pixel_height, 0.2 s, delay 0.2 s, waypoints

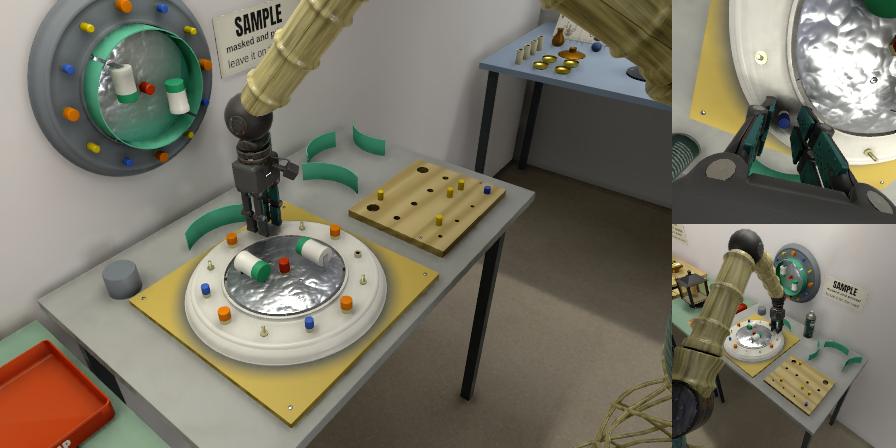R -166 640 892, 1 100 -1, -52 0 -86, 30. Base. Camera 691, -2 59 81, 100 3 0

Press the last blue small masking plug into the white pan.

R262215062500499500500 B500500500
